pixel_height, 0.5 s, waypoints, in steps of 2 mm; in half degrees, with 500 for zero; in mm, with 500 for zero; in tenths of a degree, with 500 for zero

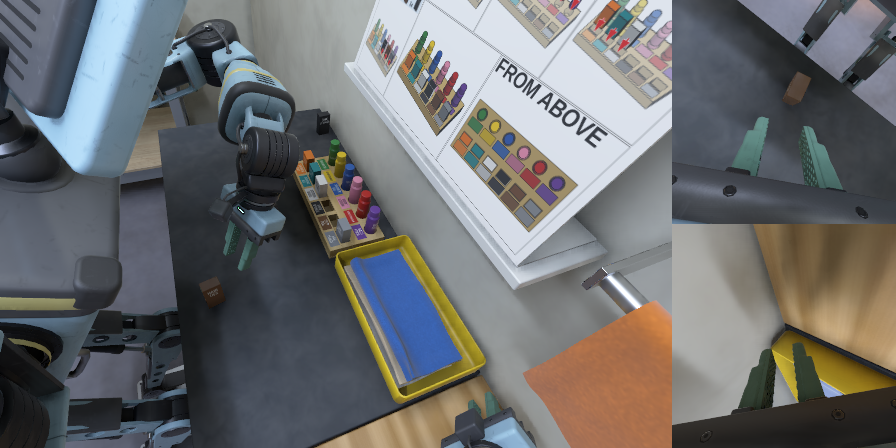R 281 574 128, 41 61 68, -66 71 -24, 20. L -132 530 356, -29 91 -29, -72 -1 69, 33. Base. Camera 1440, 7 77 64, 100 -9 0

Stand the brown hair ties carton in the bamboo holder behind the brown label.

R482405433 L205270451500529501504 B500500500
